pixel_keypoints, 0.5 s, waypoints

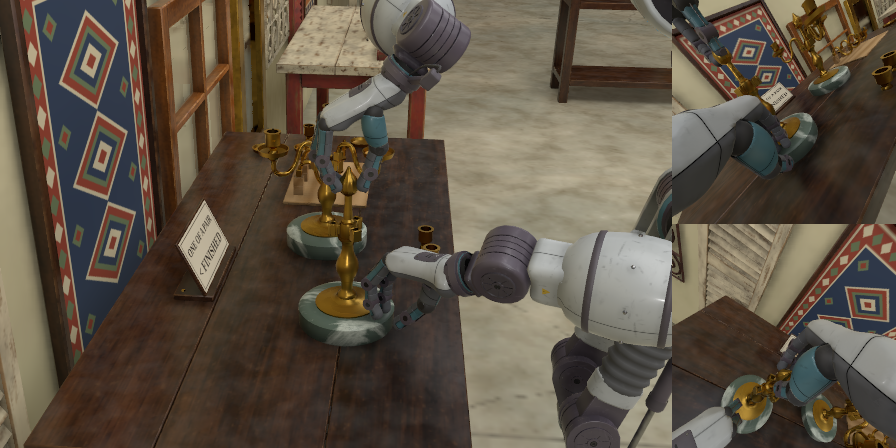R 21 -69 1278, -1 91 43, -99 -6 9, 20, tips 22 38 153, 31 78 154, 5 78 154. L 91 143 1325, -33 73 60, 73 59 -33, 14, tips 21 -41 153, 30 -76 155, 6 -76 155. Camera 741, 1 -90 -43

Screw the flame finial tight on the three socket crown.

R513320500525430507499434495t500498500i500502500m500501500 L583561503563648503549632503t500500500i500501500m500503500
